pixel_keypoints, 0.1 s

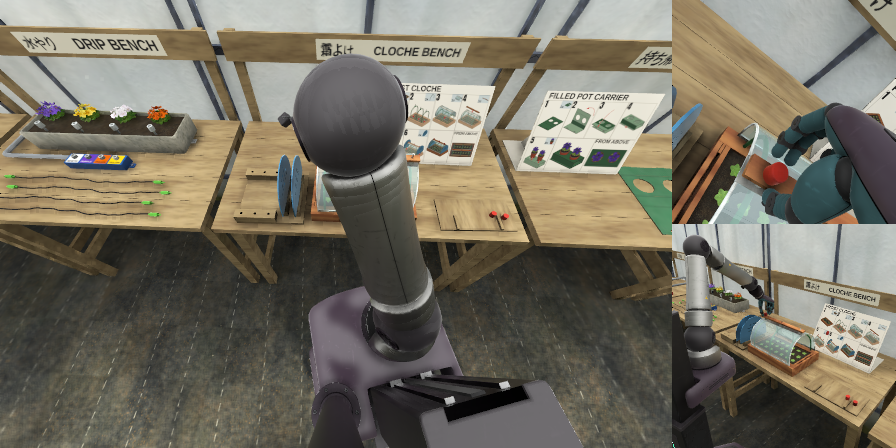R -33 -233 773, 0 51 86, 5 -86 51, 30, tips 15 24 124, 24 69 125, 6 70 125, -10 41 65, -22 39 59. Base. Camera 787, 0 -51 -86

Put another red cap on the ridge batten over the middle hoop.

R487337495488397492489378499t500499500i500500500m500500500r500500501l500500500 B500500500
